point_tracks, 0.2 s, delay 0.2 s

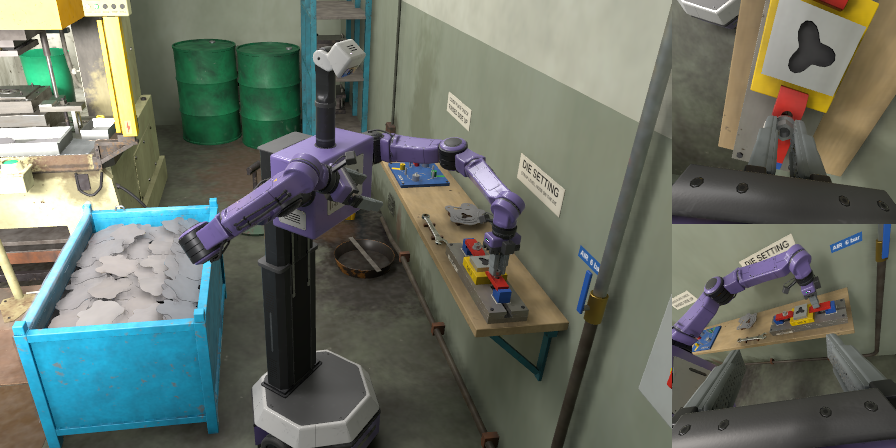R 82 -81 1440, 76 17 63, 36 69 -63, 94. L 482 137 1694, -1 88 47, 97 -11 23, 18. Base. Camera 1018, 1 -88 -47
0: (331.2, 180.6, 1.364)
1: (358.6, 176.7, 1.476)
2: (376.4, 206.1, 1.404)
10: (502.2, 233.7, 1.638)
11: (501.9, 267.9, 1.699)
12: (490.4, 269.6, 1.690)
base: (0.000, 0.000, 0.000)

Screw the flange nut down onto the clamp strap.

0: (331.2, 180.6, 1.365)
1: (358.6, 176.7, 1.476)
2: (376.4, 206.0, 1.404)
10: (502.3, 233.7, 1.638)
11: (501.6, 269.4, 1.692)
12: (490.8, 268.3, 1.696)
